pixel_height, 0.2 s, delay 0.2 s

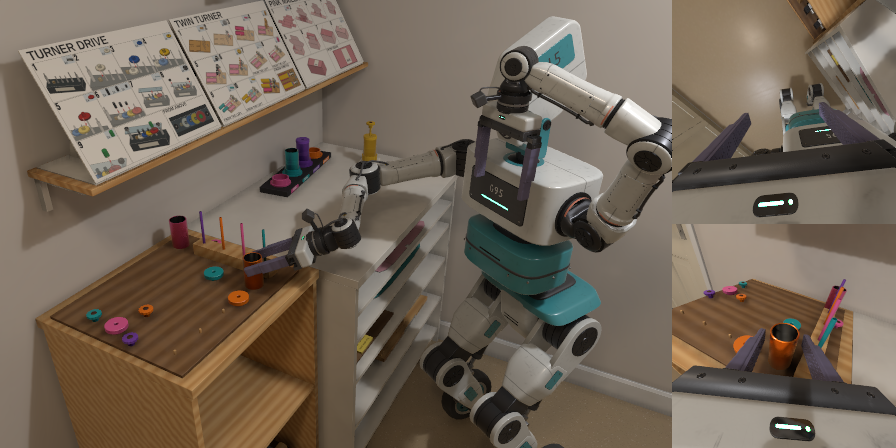R -208 799 1251, -91 39 10, 11 0 99, 68. L 365 525 1156, 0 100 0, -47 0 88, 128. Base. Camera 876, 0 48 88, 100 0 0

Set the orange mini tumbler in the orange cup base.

R253262078500500500470 B500500500
